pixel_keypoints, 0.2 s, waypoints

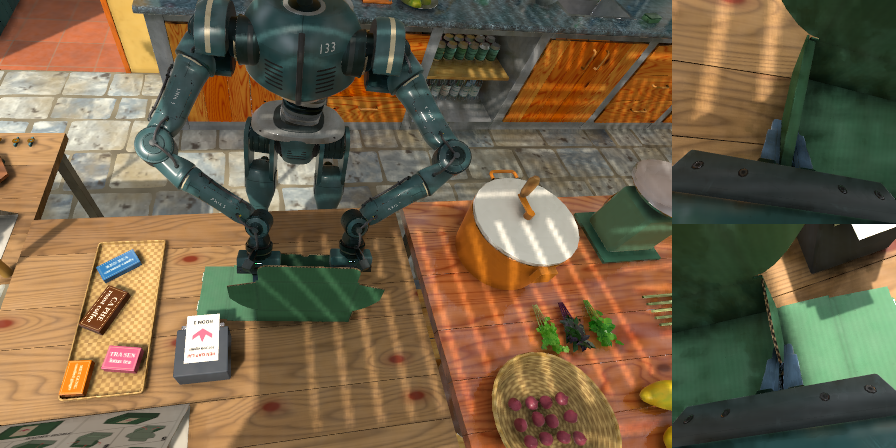R -211 188 1068, -9 91 41, -99 -4 -12, 3. L 32 184 1105, -8 89 44, -99 -3 -12, 10. Base. Camera 1023, 12 -57 -81

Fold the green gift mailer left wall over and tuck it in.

R423544502425601502420601502 L513541504507596503514595502 B500500500
